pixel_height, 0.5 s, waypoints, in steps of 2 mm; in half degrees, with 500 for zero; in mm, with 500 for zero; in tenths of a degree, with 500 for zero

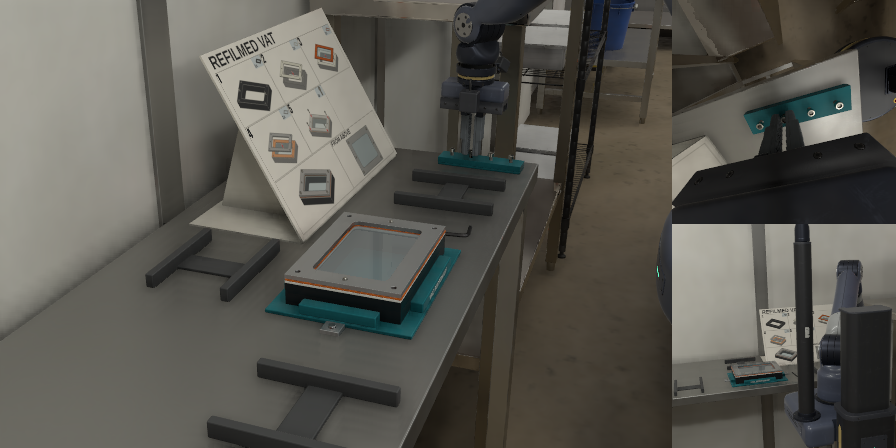R 239 489 1444, -1 100 0, 92 1 -40, 8. Base. Camera 1382, 0 40 91, 100 1 0

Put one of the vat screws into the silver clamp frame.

R469133461500499500492 B500500500
